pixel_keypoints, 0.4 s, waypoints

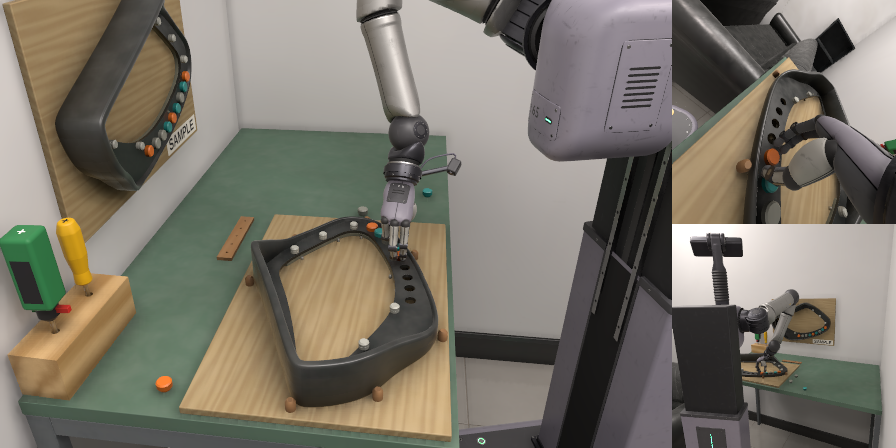R 112 43 1018, 1 87 49, -28 47 -83, 27, tips 13 17 104, 20 57 105, 5 57 106, -8 36 47. Base. Camera 583, -1 -87 -49

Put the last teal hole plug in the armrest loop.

R565391598564471589560485597t500502500i500501500m500501500r500498508 B500500500
